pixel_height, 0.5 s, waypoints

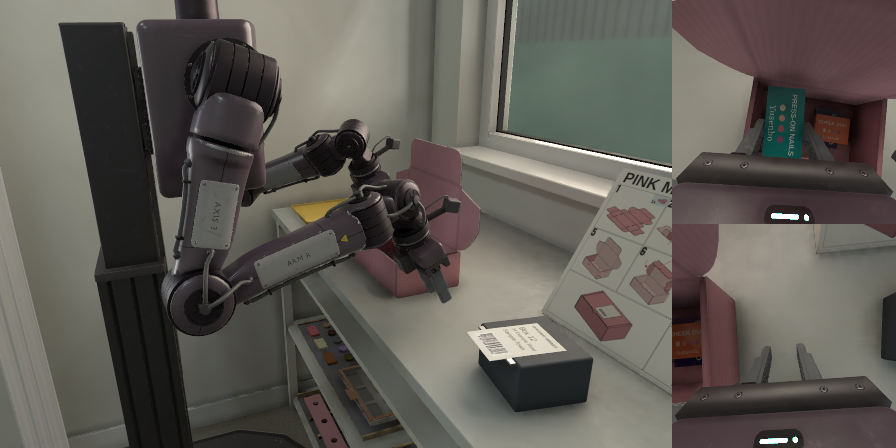R 179 427 844, 40 90 14, 34 -1 -94, 35. L 109 362 1094, 38 91 18, 42 1 -91, 54. Base. Camera 477, -1 32 95, 100 3 0

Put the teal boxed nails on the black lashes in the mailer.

R437289050 L391218115500509500497 B500500500
